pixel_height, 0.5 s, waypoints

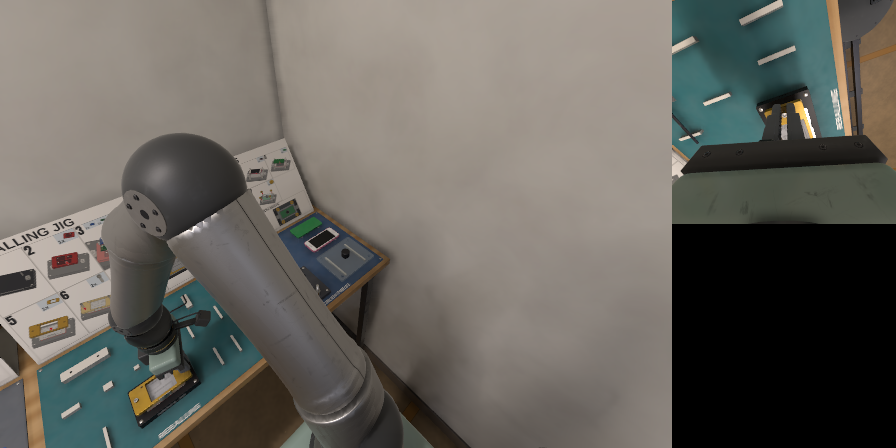R -350 657 256, -1 100 0, 47 0 -88, 7. Base. Camera 707, 0 67 75, 100 0 0

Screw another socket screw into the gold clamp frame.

R181367046499634499493 B500500500
